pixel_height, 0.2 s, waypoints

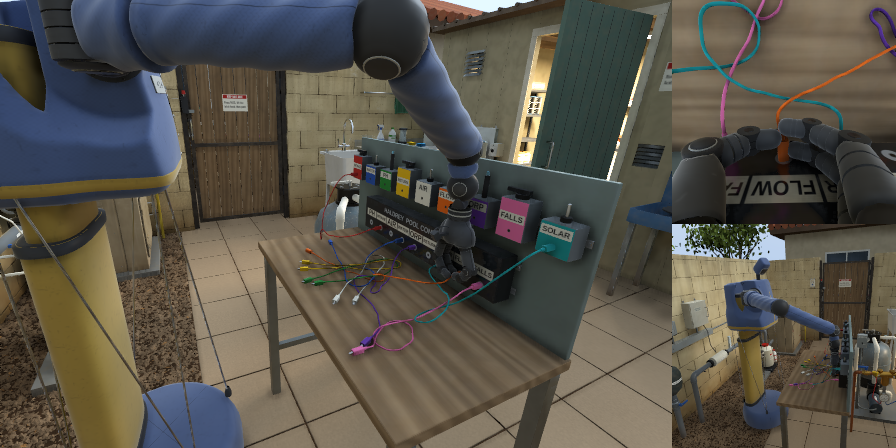R 338 453 855, 4 100 2, -35 0 94, 1, tips 0 -15 158, 15 3 159, -15 15 162. Base. Camera 550, 1 33 94, 100 -2 0

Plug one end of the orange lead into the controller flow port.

R451276097500500501517t500489500i500519500m500510498 B500500500
